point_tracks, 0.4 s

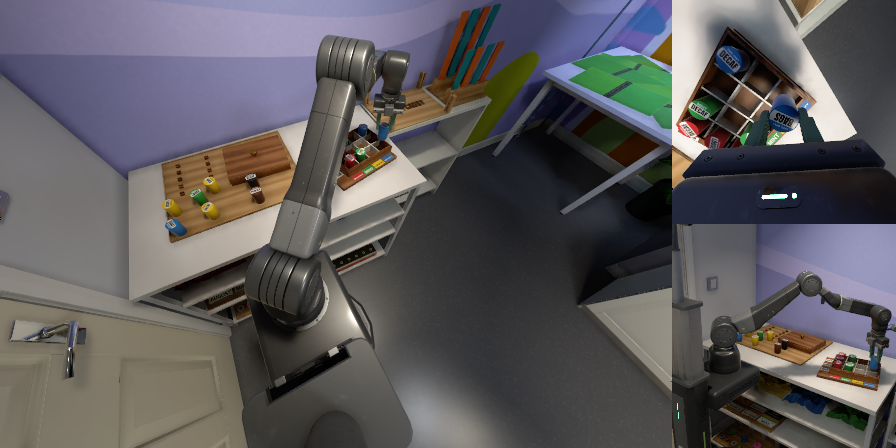R 196 -396 907, 2 47 88, 99 9 -7, 40. Base. Camera 720, 0 -51 -86
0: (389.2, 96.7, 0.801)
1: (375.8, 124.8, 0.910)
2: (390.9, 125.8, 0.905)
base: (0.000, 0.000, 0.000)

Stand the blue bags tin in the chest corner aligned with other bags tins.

0: (388.2, 99.3, 0.809)
1: (379.9, 127.2, 0.915)
2: (385.1, 127.5, 0.914)
